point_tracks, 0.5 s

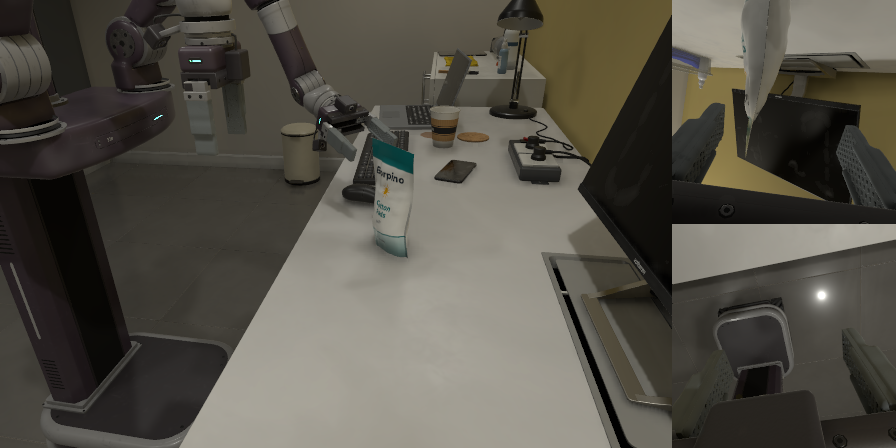R -161 -126 683, 3 90 44, -20 44 -88, 94. L 68 -151 933, 57 65 -50, 80 -29 53, 94. Camera 448, -3 -90 -44
0: (209.7, 44.8, 0.630)
1: (236.9, 123.9, 0.733)
2: (204.3, 146.2, 0.633)
10: (334.6, 112.6, 0.993)
11: (391.5, 139.4, 0.963)
12: (347.1, 151.7, 0.903)

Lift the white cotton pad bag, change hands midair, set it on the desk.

10: (330.4, 120.8, 0.996)
11: (384.0, 149.5, 0.953)
12: (334.3, 160.9, 0.903)
